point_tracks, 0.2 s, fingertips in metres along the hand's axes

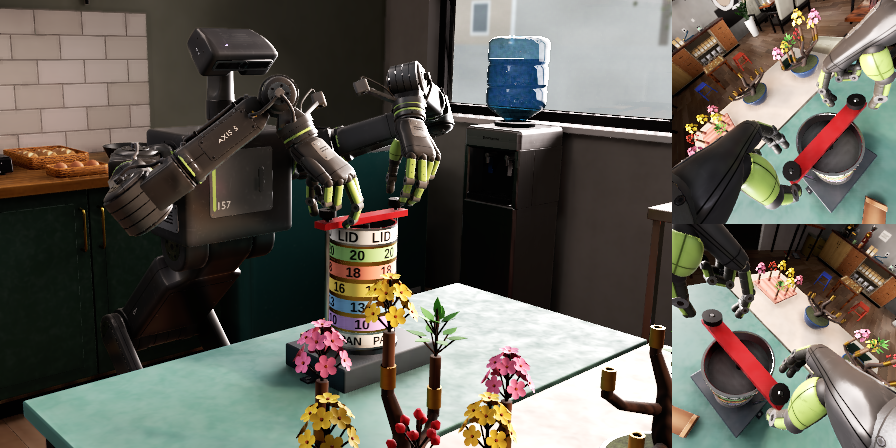R -8 -17 1378, -4 90 43, 86 25 -45, 54, tips 15 12 124, 23 81 125, 6 82 125, -10 40 65, -22 39 60. L 117 -59 1479, -23 94 27, -37 -34 86, 53, tips 15 -13 124, 24 -81 125, 6 -81 125, -10 -41 66, -22 -39 60. Base. Camera 587, 1 -98 -22
0: (333.4, 148.2, 1.326)
1: (312.6, 208.0, 1.395)
2: (349.1, 218.6, 1.361)
3 thumb: (0.015, 0.012, 0.124)
4 index: (0.023, 0.081, 0.125)
5 middle: (0.006, 0.082, 0.125)
6 ring: (-0.010, 0.040, 0.065)
7 little: (-0.022, 0.039, 0.060)
10: (414.2, 129.0, 1.447)
11: (389.5, 185.4, 1.511)
12: (406.8, 197.4, 1.447)
13 thumb: (0.015, -0.013, 0.124)
14 index: (0.024, -0.081, 0.125)
15 middle: (0.006, -0.081, 0.125)
16 ring: (-0.010, -0.041, 0.066)
17 little: (-0.022, -0.039, 0.060)
base: (0.000, 0.000, 0.000)

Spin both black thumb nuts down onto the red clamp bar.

0: (332.6, 147.8, 1.326)
1: (312.4, 207.4, 1.395)
2: (348.8, 218.0, 1.361)
5 middle: (0.006, 0.083, 0.125)
6 ring: (-0.010, 0.040, 0.066)
7 little: (-0.021, 0.039, 0.060)
10: (414.4, 136.7, 1.450)
11: (389.7, 192.5, 1.514)
12: (407.0, 205.0, 1.451)
13 thumb: (0.015, -0.012, 0.124)
15 middle: (0.007, -0.081, 0.125)
16 ring: (-0.010, -0.041, 0.065)
